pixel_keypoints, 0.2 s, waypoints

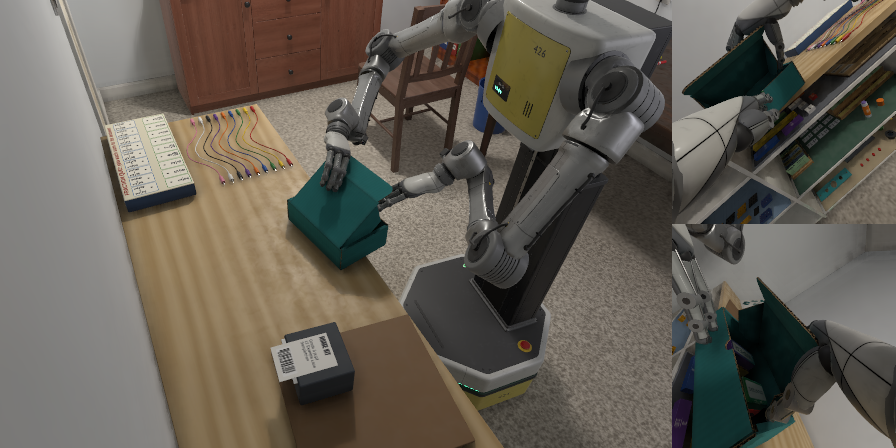R -17 -101 1267, -34 94 3, 20 10 -98, 91, tips 10 -3 134, 23 107 134, 6 102 135, -11 97 131. L 183 -35 1356, -26 74 62, 93 3 36, 37, tips 30 -104 101, 29 -155 104, 4 -159 118, -19 -156 105. Base. Camera 911, 3 -72 -69

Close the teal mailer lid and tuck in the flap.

R508378500489442498497443504t500501500i501495501r500500500 L579431500573482501553479499t500500500i501500500m500494492r501500499 B500500500
